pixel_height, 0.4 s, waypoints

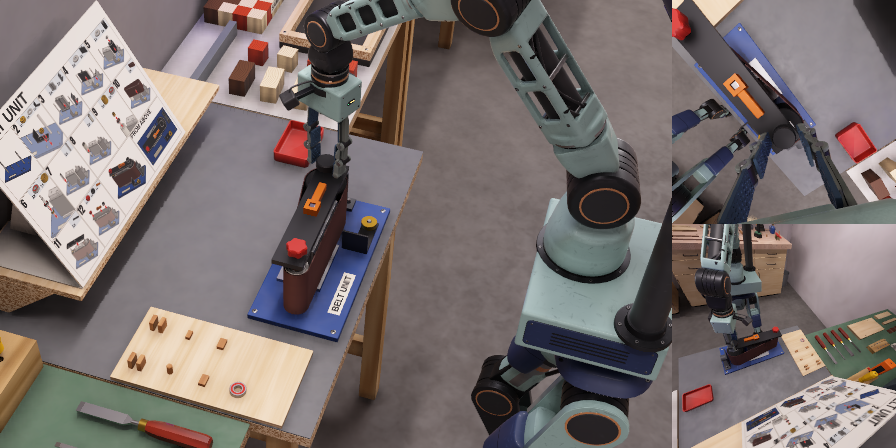R 25 1234 1400, 0 100 0, -77 0 64, 47. Base. Camera 1400, 2 71 71, 100 -3 0

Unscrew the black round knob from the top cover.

R326157165500612500500 B500500500
